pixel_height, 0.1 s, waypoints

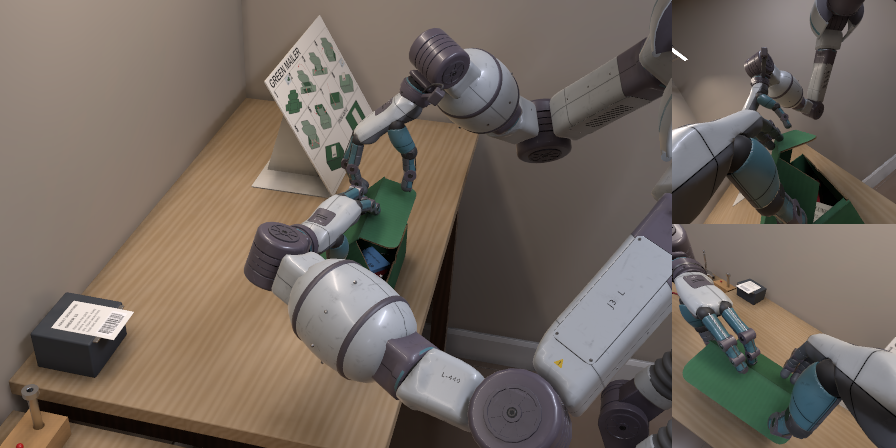R 95 831 1421, 12 98 -14, -98 14 14, 61, tips 22 17 153, 30 98 155, 6 99 155. L 40 876 1287, 29 79 53, -36 61 -71, 113, tips 21 6 153, 31 -130 152, 5 -125 154. Base. Camera 1028, 0 54 84, 100 -1 0

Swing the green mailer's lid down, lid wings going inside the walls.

R381195184501501499499t500501500i500500500m500500500 L354243150499499500498t500499500i499504502m500499500 B500500500
